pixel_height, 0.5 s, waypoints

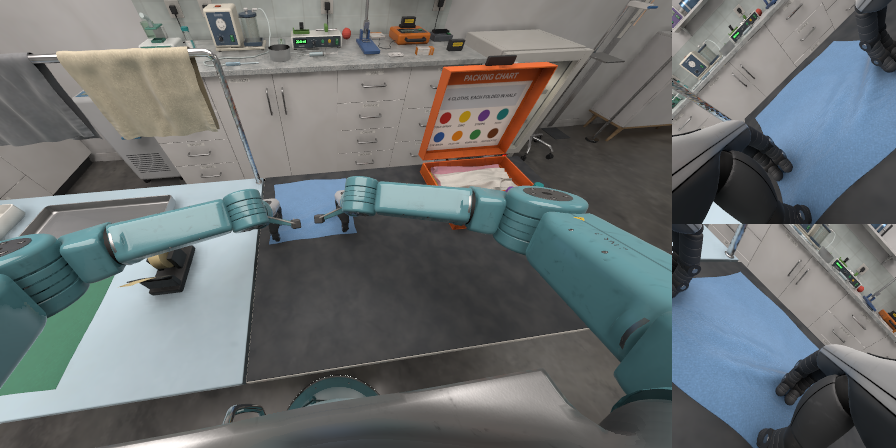R 20 507 409, 1 100 -1, -13 1 99, 40, tips 15 19 124, 21 75 125, 5 74 125. L -165 507 378, 0 100 -1, 14 -1 -99, 40, tips 15 -19 124, 21 -74 125, 4 -74 125. Base. Head -8 52. Camera 522, 0 79 62, 100 0 0

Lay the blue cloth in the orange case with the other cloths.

R342221009500500500500t500500501i500500500m499501501 L277230009500500500501t500499500i500499501m500500500 B500500500
